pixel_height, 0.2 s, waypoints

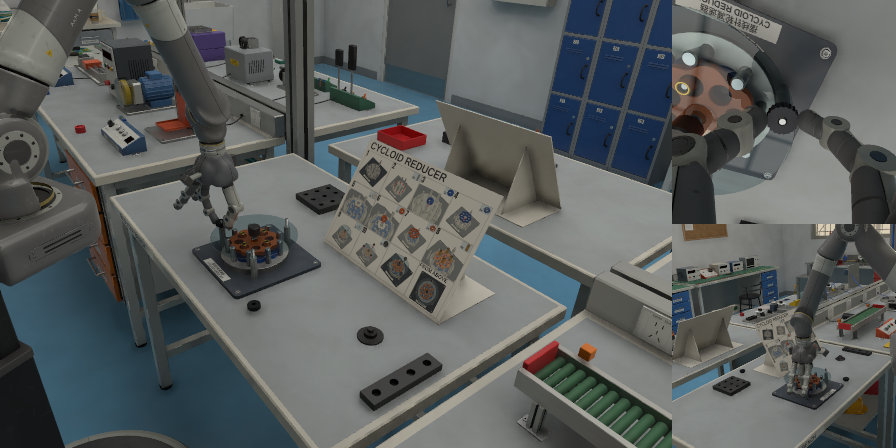R -279 625 1149, 1 100 0, -81 1 58, 26, tips 0 -27 176, 30 123 158, 0 22 178, -30 124 157. Base. Camera 722, 1 48 87, 100 -2 0

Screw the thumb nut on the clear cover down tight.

R219217097500501500482t500530487i500488509m500459478r500488510 B500500499
